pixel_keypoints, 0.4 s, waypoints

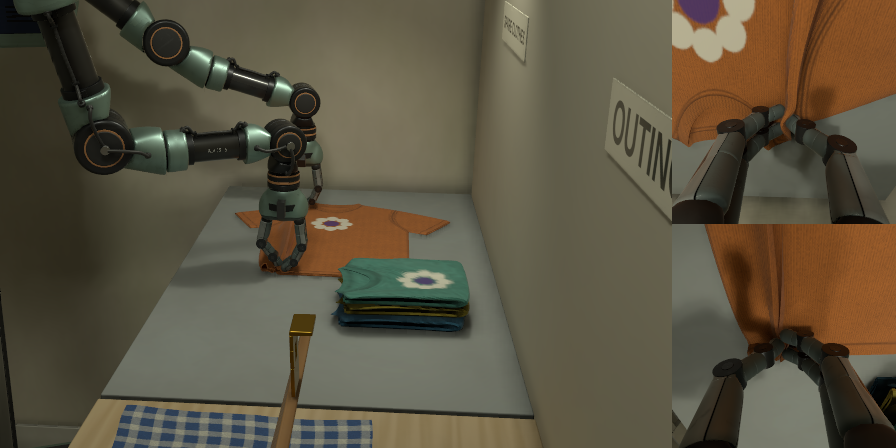R -99 72 1656, -2 94 33, 100 4 -5, 0, tips 0 -8 145, 12 4 146, -12 5 146. L -76 -51 2009, -2 94 33, -100 -4 5, 0, tips 0 10 146, 12 -6 147, -12 -7 147. Base. Camera 628, 2 -95 -33

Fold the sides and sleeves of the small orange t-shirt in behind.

R448463499443553499453553499t500525485i500481490m500481489 L466388500462463500470464500t500473485i500521489m500522488 B500500500
